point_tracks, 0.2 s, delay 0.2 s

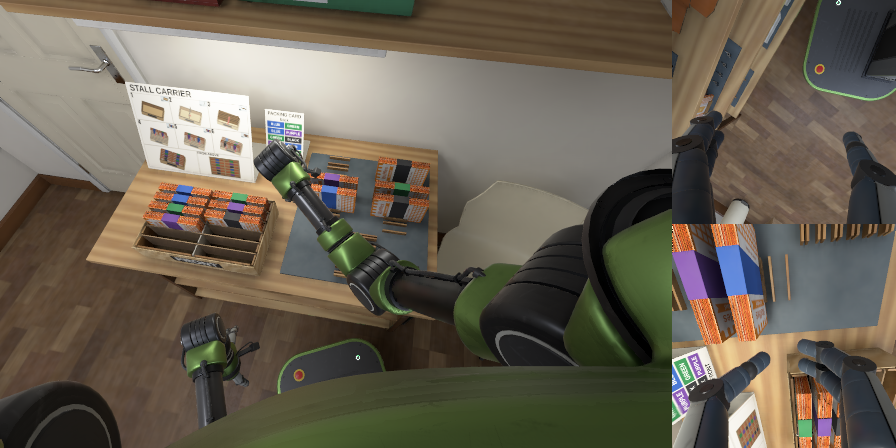R -122 -101 891, 0 45 89, -16 88 -45, 30, tips 0 -24 145, 12 23 147, -12 23 146. L -278 375 840, -6 32 95, 35 90 -28, 126, tips 0 75 145, 12 -74 147, -12 -74 147. Base. Head -15 62. Camera 904, 0 -47 -88
0: (288.8, 164.4, 0.784)
1: (296.3, 182.8, 0.902)
2: (292.6, 196.4, 0.880)
3: (0.000, -0.024, 0.145)
4: (0.012, 0.023, 0.147)
5: (-0.012, 0.023, 0.146)
10: (225.0, 360.1, 0.726)
11: (244.1, 381.7, 0.820)
12: (230.8, 329.3, 0.860)
13: (0.000, 0.075, 0.145)
14: (0.012, -0.074, 0.147)
15: (-0.012, -0.074, 0.147)
base: (0.000, 0.000, 0.000)
head: (-0.263, 1.085)

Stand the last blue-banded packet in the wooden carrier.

0: (323.5, 155.9, 0.804)
1: (326.3, 175.3, 0.921)
2: (323.5, 188.3, 0.899)
3: (0.000, -0.023, 0.145)
4: (0.012, 0.022, 0.147)
10: (225.1, 360.1, 0.726)
11: (244.1, 381.6, 0.820)
12: (230.8, 329.3, 0.860)
